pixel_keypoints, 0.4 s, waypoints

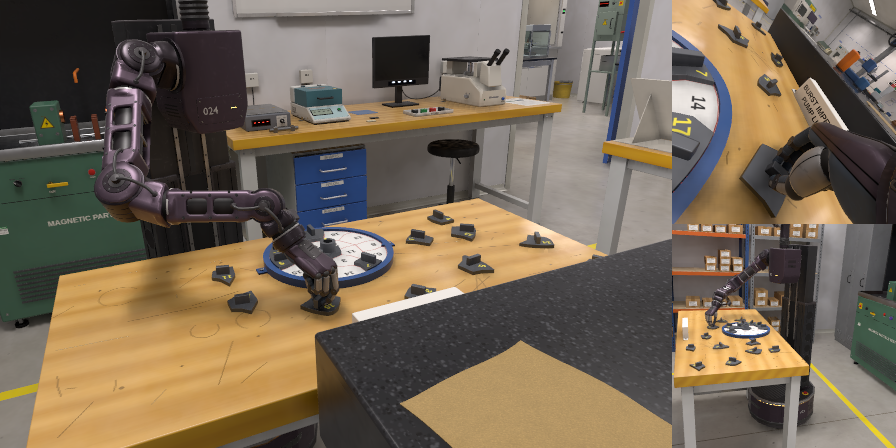R -28 138 950, 3 93 36, 91 13 -39, 9, tips 13 28 105, 20 50 106, 6 48 106, -8 34 55, -18 33 50. Base. Camera 497, -3 -93 -36

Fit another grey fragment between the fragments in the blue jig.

R482519501480605499489608502t501513496i499491498m499496497r500500498l501500498 B500500500
